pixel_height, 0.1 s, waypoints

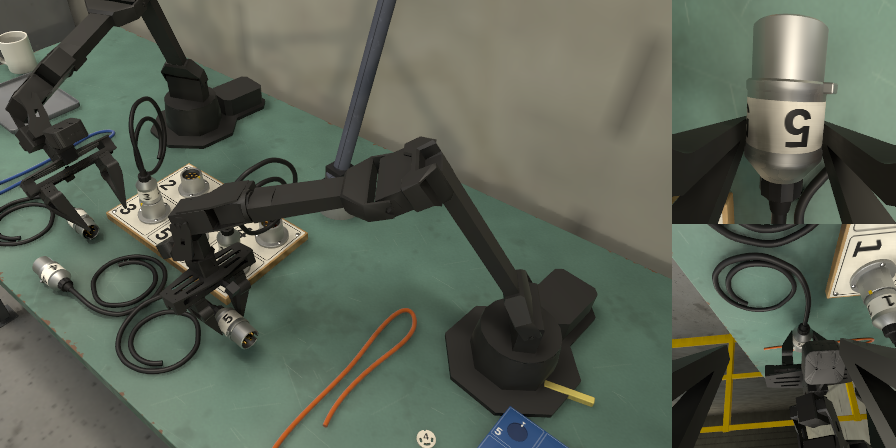R -370 612 682, 55 72 -43, 64 -3 77, 66. L -170 738 564, 19 97 -16, -69 1 -72, 39. Camera 794, 0 68 73, 100 -1 0

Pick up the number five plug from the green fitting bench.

R104212181500500500499 L229330026500500500495
